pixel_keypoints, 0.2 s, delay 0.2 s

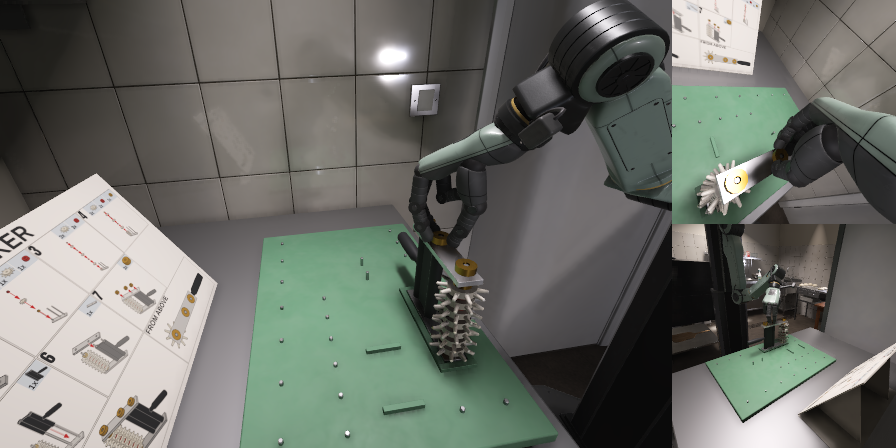R 157 12 469, 3 88 46, -70 -31 64, 17, tips 19 37 148, 31 72 150, 8 74 150, -13 52 67. Base. Camera 422, -4 -89 -46

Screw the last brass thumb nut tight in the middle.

R615390500617516497592503502t500499500i500501500m500502500r500500500 B500500500
